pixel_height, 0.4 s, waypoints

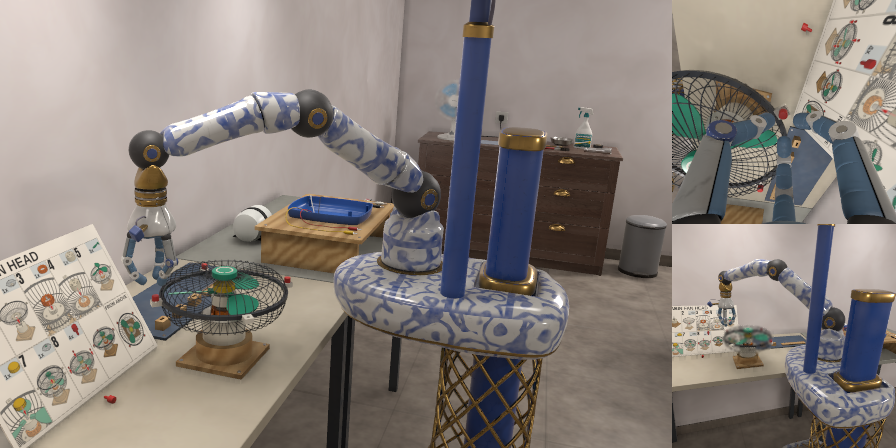R -339 483 1243, 0 100 0, -84 0 54, 25, tips 0 -21 146, 18 11 147, -18 11 146. Base. Camera 682, 1 28 96, 100 -4 0

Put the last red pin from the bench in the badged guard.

R152276198500500500501t500500500i500500500m500500500 B500555500
